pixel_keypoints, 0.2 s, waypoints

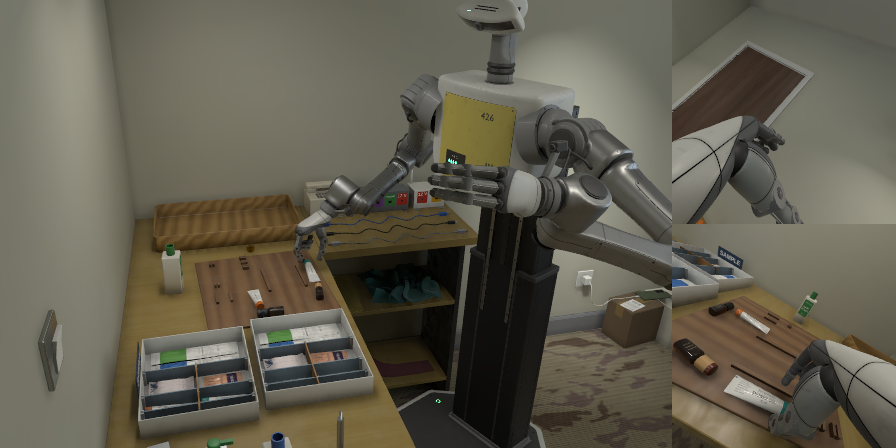R -81 103 1887, -2 96 29, -97 6 -24, 28, tips 14 20 134, 16 81 136, 7 47 80, -11 44 71. L 170 -75 942, -94 -13 30, 31 -4 95, 104, tips 9 10 133, 25 -112 135, 7 -113 135, -11 -113 131. Base. Camera 930, 1 -91 -41

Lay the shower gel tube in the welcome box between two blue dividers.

R473499503479553503467555504t501504500i500493500m500500500r500500499 L687440500 B500500500
